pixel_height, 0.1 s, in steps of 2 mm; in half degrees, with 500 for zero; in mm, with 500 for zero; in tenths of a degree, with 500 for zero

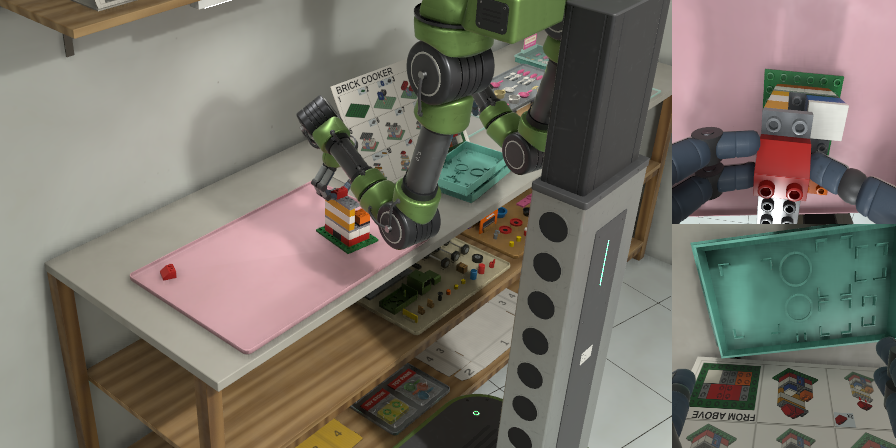R 352 1098 2297, 0 100 0, -61 0 -79, 126, tips 0 -75 146, 12 74 147, -12 74 147. L 19 1137 1952, -3 100 -3, 79 4 61, 27, tips 0 22 127, 12 -23 129, -12 -23 129. Base. Camera 2034, 1 53 85, 100 -1 0

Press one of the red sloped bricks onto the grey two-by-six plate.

R461119468500500500500i500500500m500500500 L337194449500500500503t500502500i500497500m500497500 B500500500
